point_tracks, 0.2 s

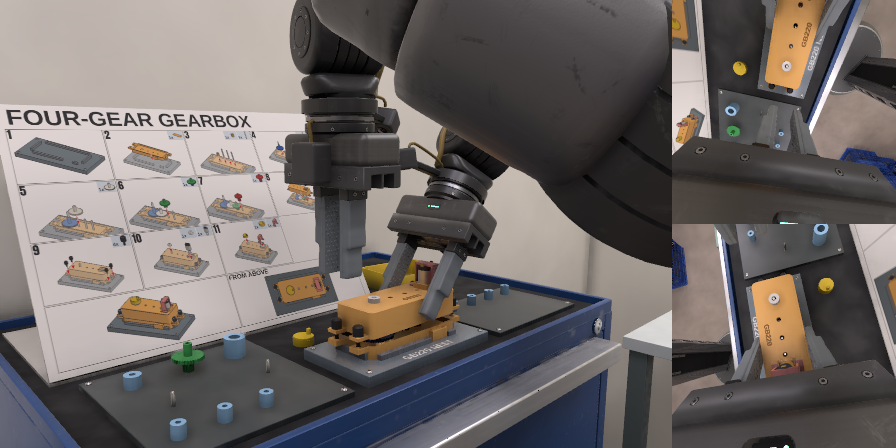R 79 85 636, -43 87 -25, -66 -11 74, 53. L 4 36 548, 1 99 15, 67 11 -74, 19. Camera 229, 0 -99 -15
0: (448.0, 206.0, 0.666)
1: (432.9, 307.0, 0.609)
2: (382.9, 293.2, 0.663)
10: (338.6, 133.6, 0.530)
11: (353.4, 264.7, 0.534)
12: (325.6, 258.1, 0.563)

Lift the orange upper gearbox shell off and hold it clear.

0: (448.4, 187.7, 0.663)
1: (429.9, 286.7, 0.609)
2: (385.6, 275.8, 0.656)
10: (337.9, 131.1, 0.530)
11: (352.6, 262.2, 0.534)
12: (324.8, 255.9, 0.563)
